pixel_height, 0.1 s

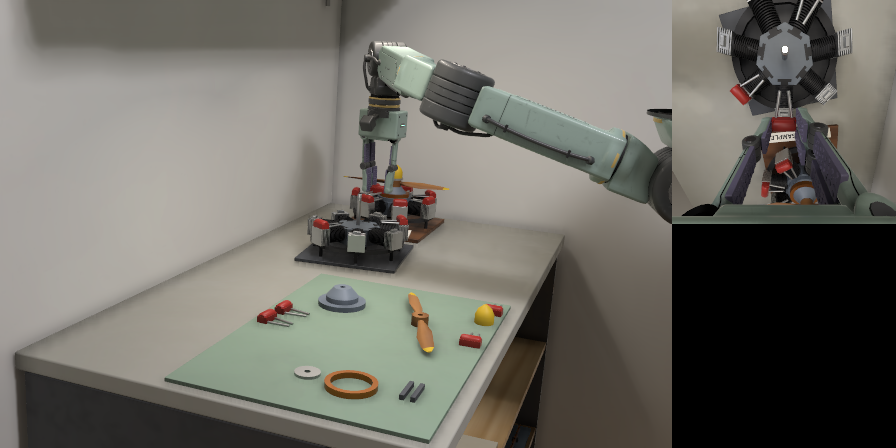R 103 308 1623, 0 100 0, -88 0 48, 29. Base. Camera 442, 1 24 97, 100 -5 0

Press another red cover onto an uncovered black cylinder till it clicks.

R378190117501501500488 B500500500
